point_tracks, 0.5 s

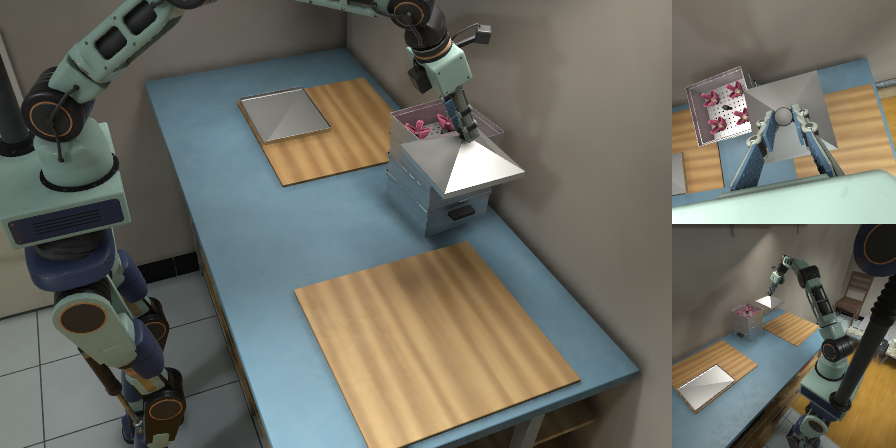R 232 -179 1169, 41 56 71, 39 60 -70, 28. Base. Camera 1822, 0 -76 -65
0: (443.5, 76.0, 1.083)
1: (456.0, 117.6, 1.186)
2: (470.1, 130.7, 1.152)
base: (0.000, 0.000, 0.000)

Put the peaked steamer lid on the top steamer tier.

0: (437.0, 42.5, 1.168)
1: (451.8, 86.5, 1.263)
2: (457.6, 91.1, 1.249)
